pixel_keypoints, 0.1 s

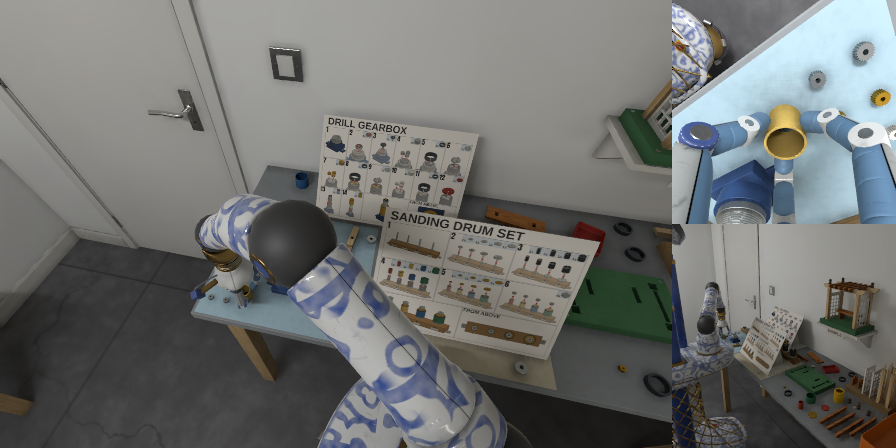R -233 173 821, 0 62 78, -26 -76 60, 30, tips 0 -22 146, 20 12 146, -20 12 146. Base. Camera 780, 0 -63 -78

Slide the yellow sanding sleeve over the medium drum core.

R395561492408607499407589487t500515493i480489490m520489490
